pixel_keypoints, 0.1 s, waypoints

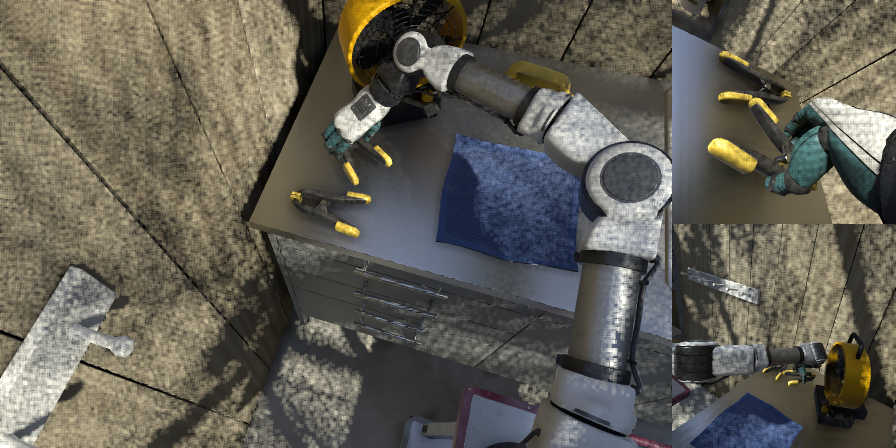R 33 -162 943, -11 27 96, -83 50 -23, 52, tips 16 12 125, 20 81 126, 4 79 125, -12 76 122. Camera 810, -3 -46 -89

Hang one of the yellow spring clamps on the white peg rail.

R524329482526365482502384486t501535491i500478496m501488497r501495499
